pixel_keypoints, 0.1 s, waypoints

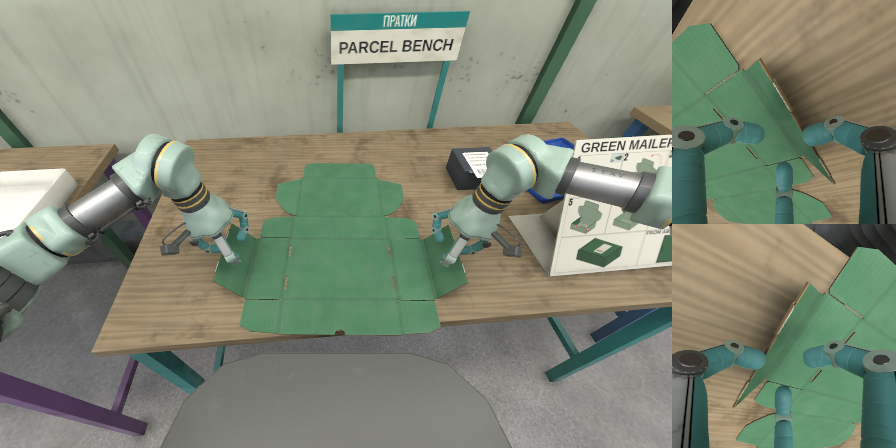R 244 59 647, -20 65 73, -98 -14 -15, 42, tips 0 -29 132, 26 14 133, -26 14 133. L -226 57 650, 21 65 73, -98 13 16, 42, tips 0 29 131, 26 -15 133, -26 -15 133. Base. Head 0 48. Camera 589, 0 -67 -75

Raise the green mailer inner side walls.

R628477485610536486586532487t500506499i500500500m500500500 L379475484396534485419529486t500495499i500500500m500500500 B500500500 E502500
